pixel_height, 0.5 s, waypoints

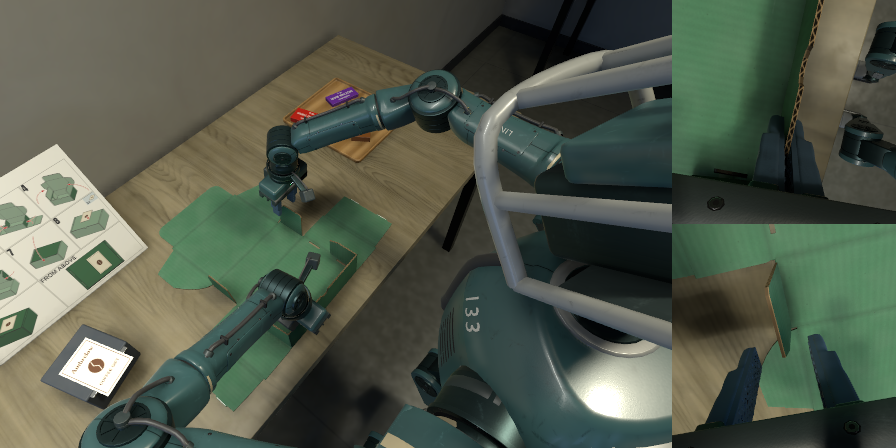R -139 775 613, -11 99 8, -60 0 -80, 40. L -70 812 345, 15 96 22, 79 1 -61, 2. Base. Camera 863, -2 81 58, 100 2 0

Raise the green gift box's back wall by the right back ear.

R283213048500499501500 L310316043500501499498 B500500500
